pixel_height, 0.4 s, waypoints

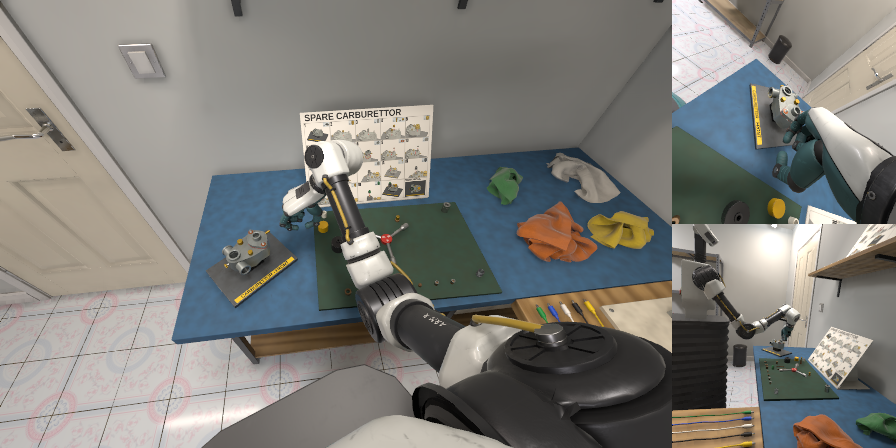R -87 560 460, 0 100 0, -98 0 -18, 6, tips 18 32 106, 18 62 108, 7 44 74, -10 40 66, -21 40 59. Base. Head -26 49. Camera 694, 0 76 65, 100 0 0

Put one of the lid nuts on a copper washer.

R300228135500500500501t500499500i500500500m500500500r500500500l500500500 B501569404 E501500
